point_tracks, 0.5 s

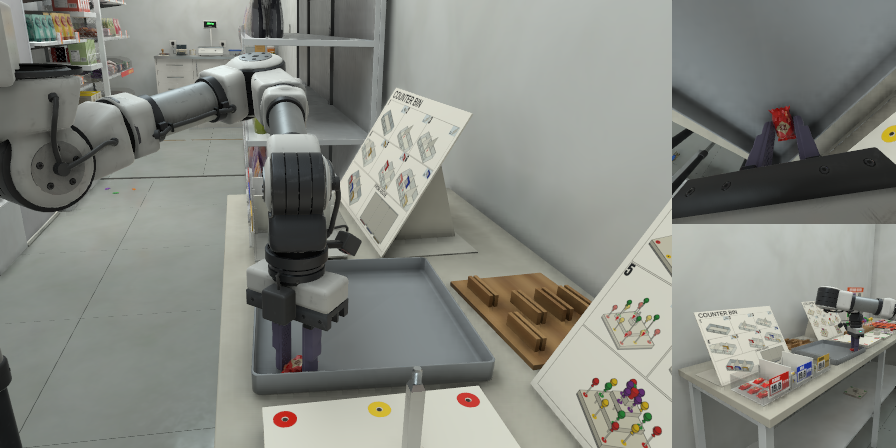R -47 167 636, -3 94 35, 86 20 -47, 27. Base. Camera 1247, 2 -94 -35
0: (295.7, 271.3, 0.594)
1: (279.6, 355.5, 0.647)
2: (312.2, 368.2, 0.625)
base: (0.000, 0.000, 0.000)

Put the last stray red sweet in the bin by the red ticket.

0: (293.5, 234.7, 0.591)
1: (279.3, 322.7, 0.643)
2: (310.0, 333.0, 0.623)
